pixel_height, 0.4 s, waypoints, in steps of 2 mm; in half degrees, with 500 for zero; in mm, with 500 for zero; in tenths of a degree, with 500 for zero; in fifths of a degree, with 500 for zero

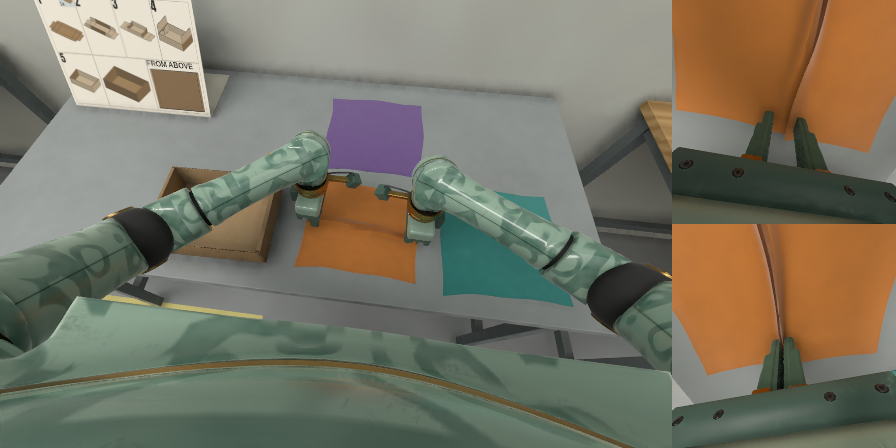R 170 607 279, 0 100 -1, 16 1 99, 3. L -47 604 329, 1 100 -3, -17 -3 -98, 26. Base. Head 7 63. Camera 1400, 0 89 45, 100 0 0

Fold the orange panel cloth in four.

R408235395500500500499 L315216396502500500500 B500500500 E498500
